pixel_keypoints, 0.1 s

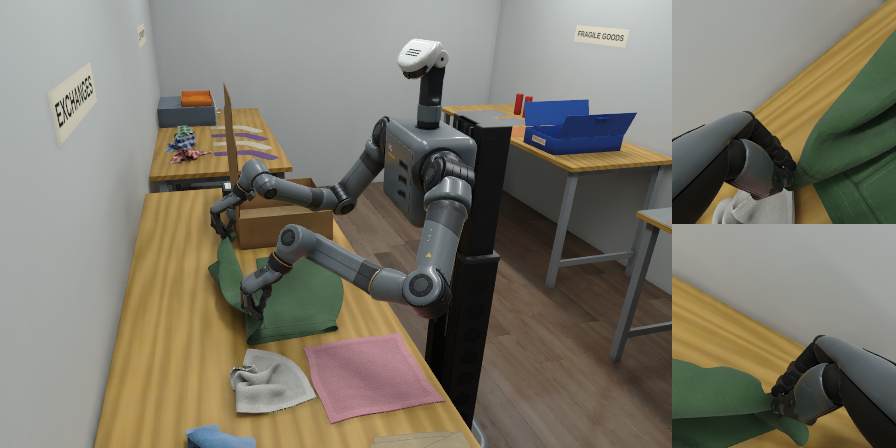R -350 29 1610, -2 92 40, -100 -2 -1, 0, tips 16 36 124, 24 51 125, 6 53 126, -13 48 120. L -204 221 1333, -1 91 41, 96 -10 25, 0, tips 16 -41 123, 24 -54 126, 6 -54 126, -13 -48 121. Base. Camera 860, 1 -91 -41

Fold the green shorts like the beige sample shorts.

R386459500t506538481i498477489m500487493r500500500 L419565500t506466482i498524489m500513493r500500500 B445500501
